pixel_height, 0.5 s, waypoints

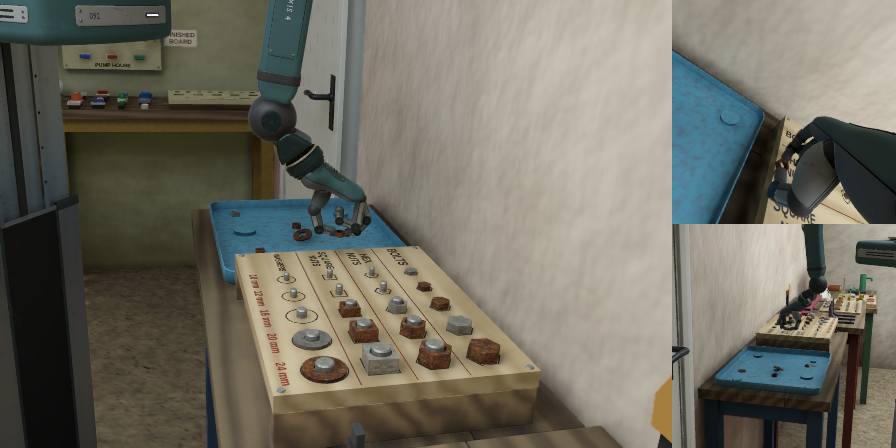R 24 392 1079, 1 100 3, 100 -1 0, 5, tips 18 32 106, 18 60 108, 7 45 65. Base. Camera 486, 1 32 95, 100 -5 0

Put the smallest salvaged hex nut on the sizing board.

R368256102501526499496t500501499i500496499m500500500 B500500500
